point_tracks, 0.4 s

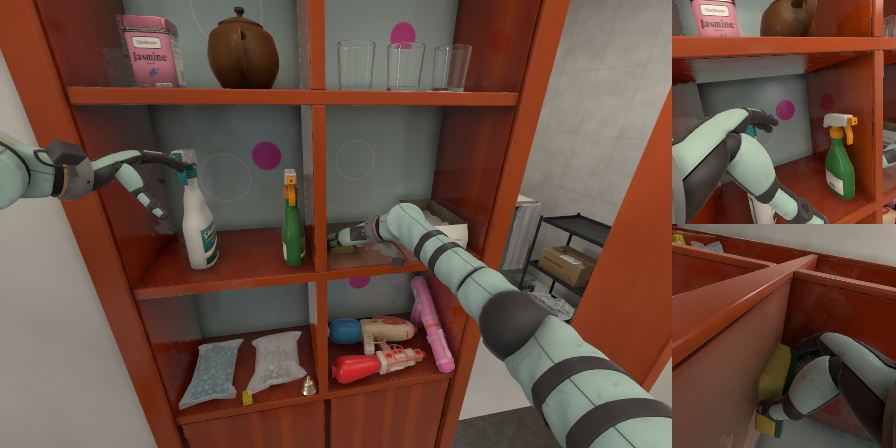R 20 52 751, -19 23 95, -98 -1 -20, 51, tips 13 11 105, 17 79 105, 3 71 106. L -261 -56 461, 65 44 62, 14 73 -67, 81, tips 13 22 96, 18 -101 98, 4 -101 98. Head -10 22. Camera 1557, 0 -92 -39
0: (354.1, 233.8, 0.636)
1: (355.2, 242.3, 0.758)
2: (329.2, 242.5, 0.744)
3: (0.013, 0.011, 0.105)
4: (0.017, 0.079, 0.105)
5: (0.003, 0.071, 0.106)
10: (87.2, 143.3, 0.387)
11: (167.1, 210.0, 0.427)
12: (181.8, 169.9, 0.495)
13: (0.013, 0.022, 0.096)
14: (0.018, -0.101, 0.098)
15: (0.004, -0.101, 0.098)
head: (-0.183, 0.385)

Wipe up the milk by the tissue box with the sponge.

0: (374.5, 238.6, 0.619)
1: (368.7, 247.2, 0.737)
2: (350.7, 247.6, 0.728)
3: (0.014, 0.022, 0.104)
4: (0.018, 0.067, 0.106)
5: (0.004, 0.065, 0.105)
10: (88.6, 143.1, 0.388)
11: (168.1, 209.9, 0.428)
12: (182.7, 169.9, 0.496)
15: (0.003, -0.102, 0.098)
head: (-0.183, 0.383)
